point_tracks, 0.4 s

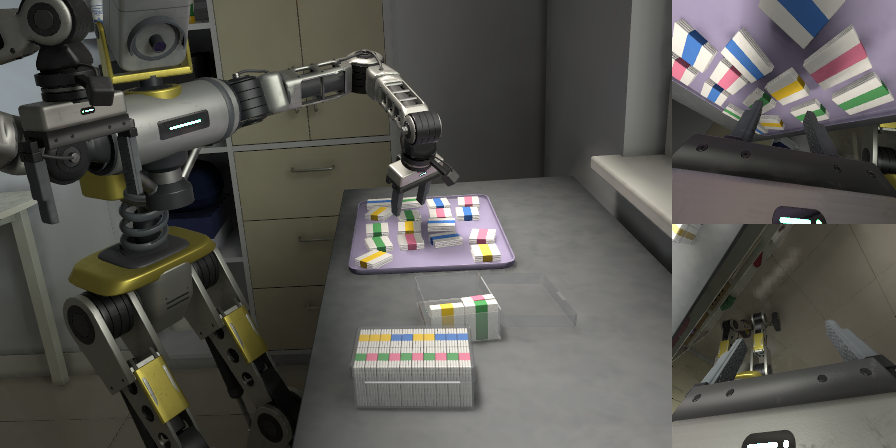R -293 -31 805, 8 94 33, -57 31 -76, 110. L 157 -44 1436, -5 68 73, -83 38 -41, 58. Base. Camera 518, -8 -94 -33
0: (71.6, 97.3, 0.765)
1: (135.5, 182.5, 0.854)
2: (44.2, 213.3, 0.755)
10: (415.4, 161.0, 1.349)
11: (393.5, 209.5, 1.420)
12: (421.8, 196.3, 1.452)
base: (0.000, 0.000, 0.000)

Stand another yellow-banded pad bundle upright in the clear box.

10: (413.1, 168.5, 1.334)
11: (390.9, 209.1, 1.425)
12: (424.4, 199.5, 1.439)
